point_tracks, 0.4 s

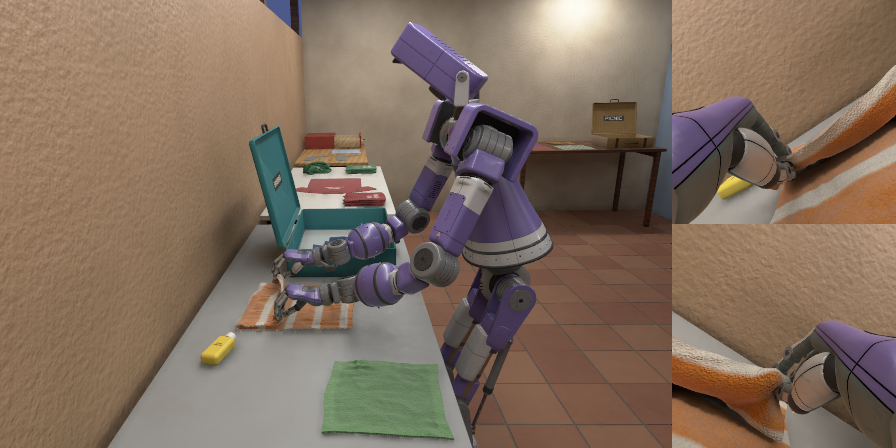R -194 180 1636, -63 74 23, -78 -61 -16, 0, tips 15 47 121, 28 53 125, 4 57 125, -13 50 122. L -162 263 1419, -63 74 23, 78 61 16, 0, tips 14 -41 125, 21 -51 126, 2 -49 125, -12 -47 121. Base. Camera 683, -2 -96 -28
0: (299.2, 250.3, 1.608)
1: (279.8, 278.0, 1.638)
2: (275.1, 274.5, 1.634)
3: (0.015, 0.047, 0.121)
4: (0.028, 0.053, 0.125)
5: (0.004, 0.057, 0.125)
6: (-0.013, 0.050, 0.122)
10: (304.9, 283.4, 1.391)
11: (282.5, 314.7, 1.420)
12: (277.0, 310.7, 1.417)
13: (0.014, -0.041, 0.125)
14: (0.021, -0.051, 0.126)
15: (0.002, -0.049, 0.125)
16: (-0.012, -0.047, 0.121)
base: (0.000, 0.000, 0.000)

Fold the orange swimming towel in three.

0: (303.2, 255.7, 1.614)
1: (283.8, 283.2, 1.643)
2: (279.1, 279.7, 1.640)
3: (0.019, 0.071, 0.108)
4: (0.019, 0.036, 0.116)
5: (0.005, 0.046, 0.120)
13: (0.019, -0.077, 0.105)
14: (0.018, -0.028, 0.114)
15: (0.005, -0.039, 0.120)
16: (-0.012, -0.047, 0.122)
